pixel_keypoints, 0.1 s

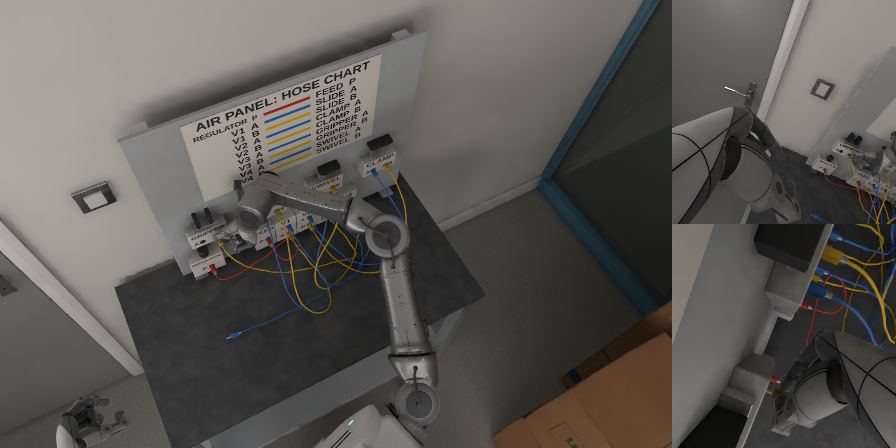R -318 50 1558, -84 38 39, 50 25 83, 0, tips 18 41 122, 19 62 123, 7 49 67, -11 47 60. L -435 360 1108, 48 -25 84, 82 46 -33, 13, tips 16 -30 122, 18 -72 123, 7 -47 80, -11 -43 71. Base. Camera 1598, 2 -50 -87

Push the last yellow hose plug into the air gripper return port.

R417501501380523499387527503t502528485i506475483m500500500r500500500 L224824500283777501274766499t500500500m500500500r500499499 B500500500
